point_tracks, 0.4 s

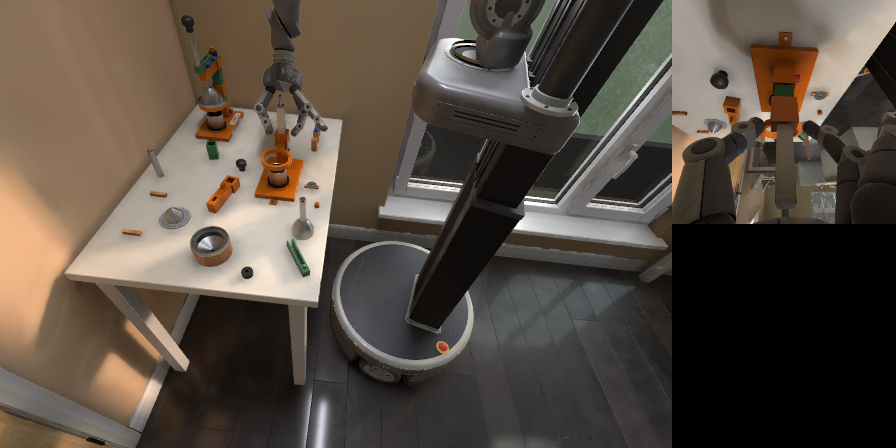R -161 -287 944, -7 96 26, 100 7 -2, 52, tips 0 -39 176, 30 124 158, 0 37 178, -30 123 158. Base. Camera 1426, 8 -67 -74
0: (281.9, 83.7, 0.913)
1: (269.1, 126.2, 0.944)
2: (293.0, 127.8, 0.943)
3: (0.000, -0.039, 0.176)
4: (0.030, 0.124, 0.158)
5: (0.000, 0.037, 0.178)
6: (-0.030, 0.123, 0.158)
base: (0.000, 0.000, 0.000)

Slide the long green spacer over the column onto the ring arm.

0: (281.1, 72.7, 0.898)
1: (268.1, 116.2, 0.930)
2: (292.4, 117.8, 0.929)
5: (0.000, 0.036, 0.178)
6: (-0.030, 0.125, 0.157)
base: (0.000, 0.000, 0.001)
